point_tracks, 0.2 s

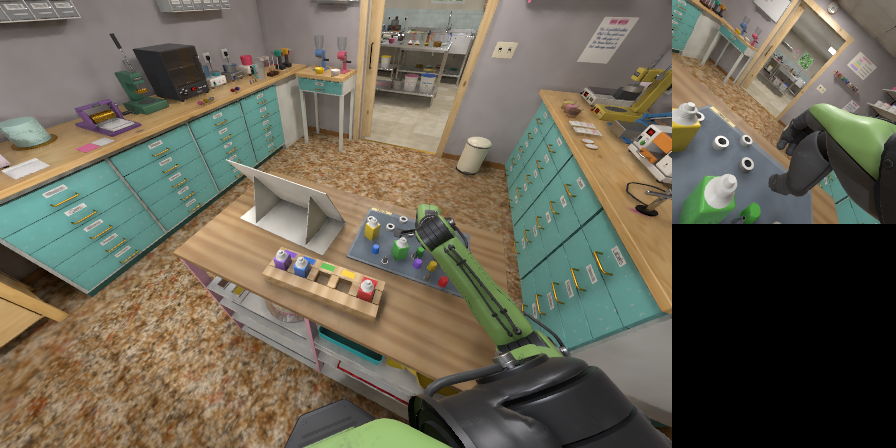R 277 8 737, 18 42 89, 25 -89 37, 36, tips 15 21 124, 24 72 125, 6 72 125, -10 40 66. Base. Head -17 46. Camera 686, 0 -70 -72
0: (425.8, 208.1, 0.630)
1: (418.2, 233.3, 0.726)
2: (420.1, 218.0, 0.747)
3: (0.015, 0.021, 0.124)
4: (0.024, 0.072, 0.125)
5: (0.006, 0.072, 0.125)
6: (-0.010, 0.040, 0.066)
base: (0.000, 0.000, 0.000)
head: (-0.301, 0.801)

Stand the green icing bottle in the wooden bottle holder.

0: (423.4, 206.7, 0.637)
1: (414.2, 234.5, 0.727)
2: (418.0, 220.5, 0.751)
3: (0.015, 0.022, 0.124)
4: (0.024, 0.073, 0.125)
6: (-0.010, 0.039, 0.066)
